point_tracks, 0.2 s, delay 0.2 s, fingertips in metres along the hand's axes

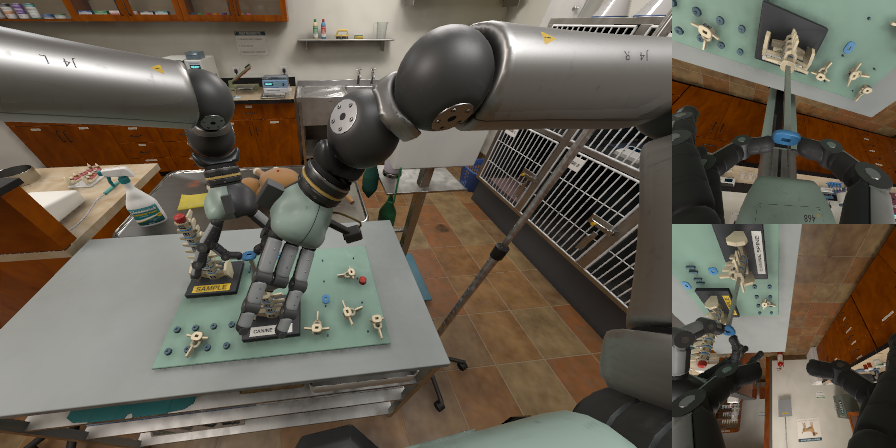R -110 60 337, -60 68 43, 20 65 -73, 42, tips 0 -31 129, 23 102 129, 0 29 130, -23 102 129. L -177 65 452, 16 94 29, 93 -24 26, 22, tips 0 22 129, 23 -91 138, 0 -17 131, -23 -90 138. Base. Camera 636, 0 -74 -67
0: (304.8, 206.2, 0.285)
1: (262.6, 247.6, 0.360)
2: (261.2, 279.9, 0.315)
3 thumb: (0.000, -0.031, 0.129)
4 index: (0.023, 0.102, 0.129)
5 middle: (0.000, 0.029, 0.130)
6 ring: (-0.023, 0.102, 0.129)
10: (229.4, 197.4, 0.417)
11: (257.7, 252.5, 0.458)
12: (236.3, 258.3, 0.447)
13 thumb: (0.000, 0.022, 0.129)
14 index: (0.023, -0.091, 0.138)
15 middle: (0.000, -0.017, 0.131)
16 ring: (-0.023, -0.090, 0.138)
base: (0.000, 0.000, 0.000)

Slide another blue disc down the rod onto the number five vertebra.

0: (305.9, 205.9, 0.286)
1: (263.5, 247.2, 0.361)
2: (262.2, 279.7, 0.315)
10: (231.2, 201.2, 0.423)
11: (255.4, 256.3, 0.462)
12: (241.7, 260.0, 0.455)
13 thumb: (0.000, 0.019, 0.128)
15 middle: (0.000, -0.012, 0.129)
